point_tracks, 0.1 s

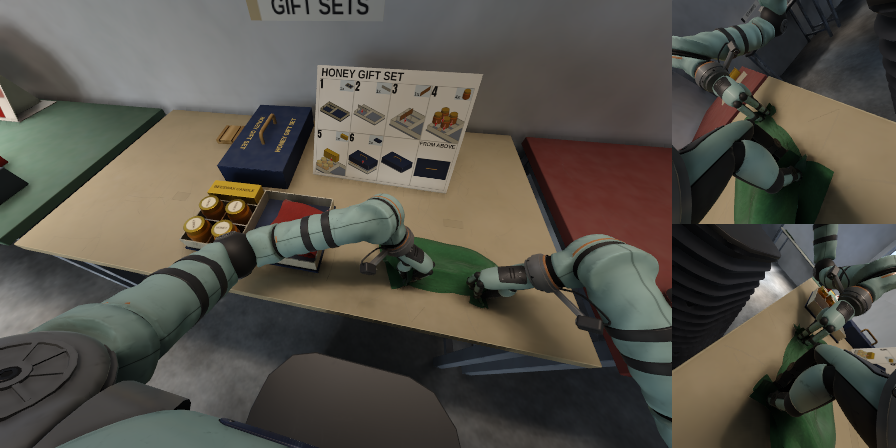R 309 152 487, 4 58 81, -96 -21 20, 0, tips 13 27 105, 17 40 105, 2 39 105. L 171 121 516, 4 57 82, -96 -21 19, 0, tips 14 -27 104, 18 -40 105, 3 -38 105. Base. Camera 511, -4 -58 -81
0: (509.9, 270.3, 0.389)
1: (482.0, 294.0, 0.485)
2: (472.1, 291.5, 0.489)
3: (0.013, 0.027, 0.105)
4: (0.017, 0.040, 0.105)
5: (0.002, 0.039, 0.105)
10: (424.2, 251.2, 0.418)
11: (404.8, 274.6, 0.518)
12: (413.7, 276.8, 0.514)
13: (0.014, -0.027, 0.104)
14: (0.018, -0.040, 0.105)
15: (0.003, -0.038, 0.105)
base: (0.000, 0.000, 0.000)

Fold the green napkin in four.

0: (512.1, 271.1, 0.390)
1: (490.0, 296.1, 0.484)
2: (468.1, 290.6, 0.492)
3: (0.013, 0.016, 0.105)
4: (0.018, 0.064, 0.107)
5: (0.002, 0.063, 0.106)
10: (421.9, 251.1, 0.420)
11: (399.0, 273.5, 0.522)
12: (416.1, 277.8, 0.514)
13: (0.013, -0.016, 0.105)
14: (0.018, -0.060, 0.106)
15: (0.003, -0.061, 0.106)
